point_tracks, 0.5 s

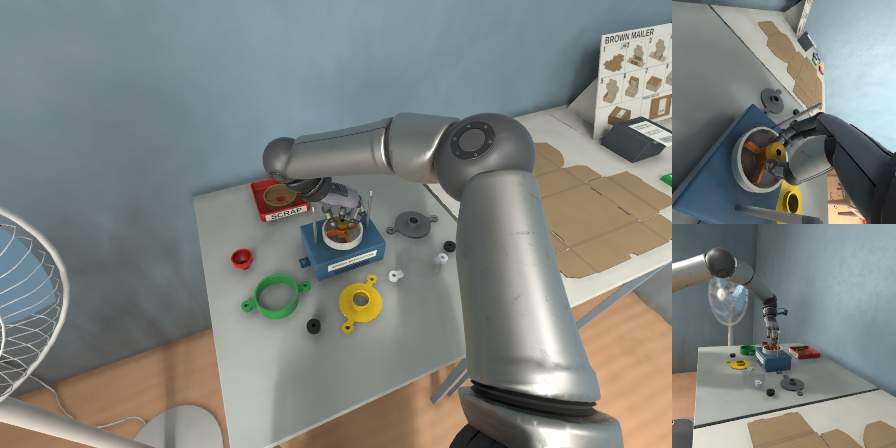R 13 -7 651, 1 67 74, 98 -16 14, 20, tips 12 22 104, 20 55 105, 5 55 105, -8 36 47. Base. Head -22 48. Camera 580, 0 -67 -74
0: (342.0, 173.6, 0.562)
1: (331.8, 221.2, 0.648)
2: (350.9, 218.2, 0.653)
3: (0.012, 0.022, 0.104)
4: (0.020, 0.055, 0.105)
5: (0.005, 0.055, 0.105)
6: (-0.008, 0.036, 0.047)
base: (0.000, 0.000, 0.000)
head: (-0.390, 0.832)

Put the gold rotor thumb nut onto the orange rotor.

0: (342.4, 173.4, 0.562)
1: (336.4, 228.4, 0.634)
2: (346.3, 211.1, 0.667)
3: (0.012, 0.017, 0.104)
4: (0.020, 0.061, 0.105)
5: (0.005, 0.062, 0.106)
6: (-0.008, 0.035, 0.050)
head: (-0.388, 0.832)
